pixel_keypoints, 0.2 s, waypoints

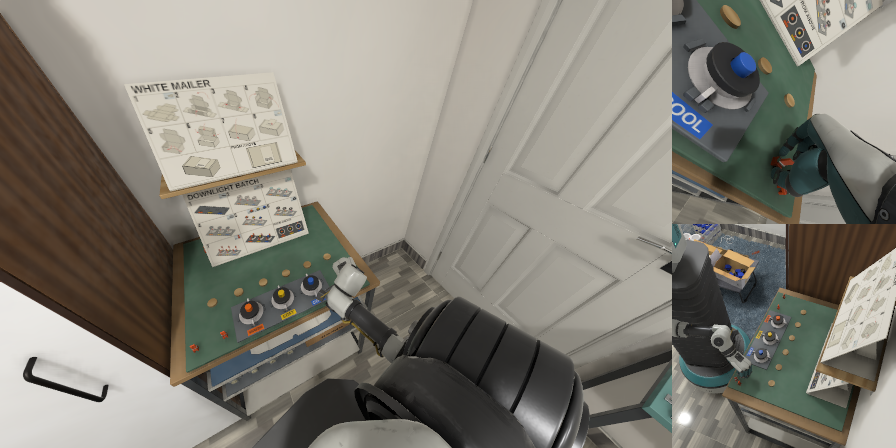R 40 207 849, 29 57 77, -44 -64 63, 8, tips 15 31 124, 15 64 125, 7 43 74, -10 40 66, -22 39 60. Base. Head -43 42. Camera 753, 0 -74 -67

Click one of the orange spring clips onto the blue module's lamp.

R501560500510582504509577496t500504500i500498500m500500500r500500500l500500500 B500500500
